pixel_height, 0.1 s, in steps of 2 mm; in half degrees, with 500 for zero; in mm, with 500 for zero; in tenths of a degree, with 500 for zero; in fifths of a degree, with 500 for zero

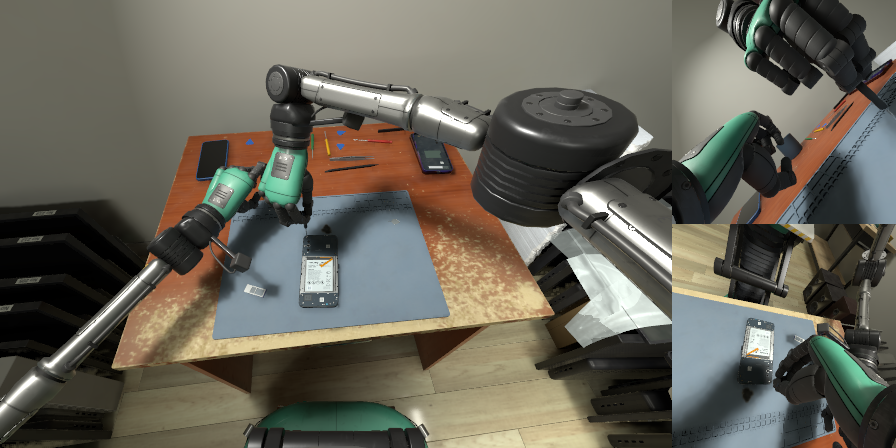R -60 414 333, 16 98 10, -39 16 -90, 0, tips 17 37 124, 21 50 122, 4 48 119, -9 33 67, -19 34 62. L -160 434 430, 24 63 73, -37 76 -53, 10, tips 17 -29 107, 18 -65 108, 7 -44 74, -10 -41 65, -21 -40 59. Base. Head 0 44. Camera 1258, 0 80 60, 100 0 0

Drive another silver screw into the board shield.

R304215422500502500500t500507498i500496499m500498499r500499501l500500500 L261185412500500500499i500500500m500500500r500500500l500500500 B500500500 E500500
